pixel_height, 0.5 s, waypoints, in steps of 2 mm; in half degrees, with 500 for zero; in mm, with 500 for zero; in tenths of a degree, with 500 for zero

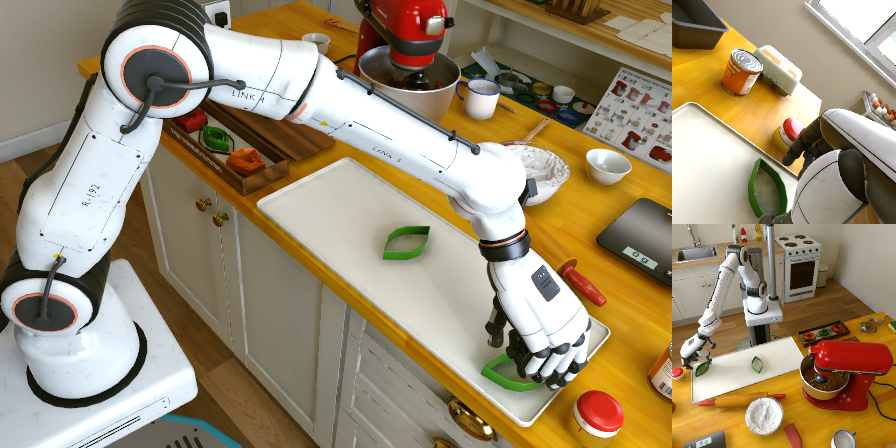R 320 685 486, -1 100 -1, 70 0 -72, 49, tips 21 18 177, 21 114 178, 9 62 105, -14 57 94, -30 55 85. Base. Camera 1649, 4 67 74, 100 -6 0

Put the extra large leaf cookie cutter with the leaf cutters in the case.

R523356482500501500492t500507500i500494500m500500496r500500496l500501497 B500500500
